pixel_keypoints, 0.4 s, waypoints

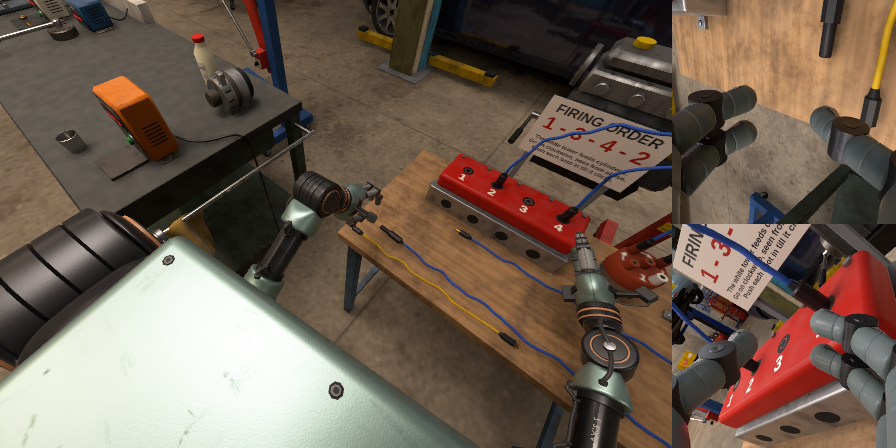R 539 48 596, 33 -75 57, 56 64 52, 31, tips 0 -25 146, 12 24 147, -12 24 147. L 85 -43 712, 51 6 86, -50 83 24, 32, tips 0 25 146, 12 -24 147, -12 -24 146. Base. Camera 695, 0 -56 -83

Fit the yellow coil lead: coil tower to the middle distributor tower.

R750635478768552431747567473t500500500i500500500m500500500 L509471510523494511534466511t500500500i500500500m500500500 B500500500
